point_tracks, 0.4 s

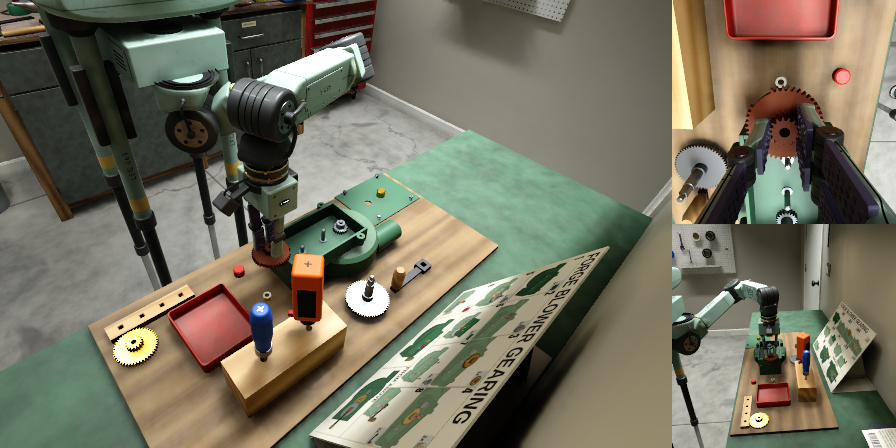R -112 33 653, -8 73 68, -68 -54 50, 21. Camera 623, 8 -73 -68
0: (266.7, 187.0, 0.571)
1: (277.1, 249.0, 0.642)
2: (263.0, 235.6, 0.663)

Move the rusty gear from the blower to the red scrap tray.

0: (214.5, 234.2, 0.545)
1: (227.6, 289.7, 0.621)
2: (221.1, 282.1, 0.632)
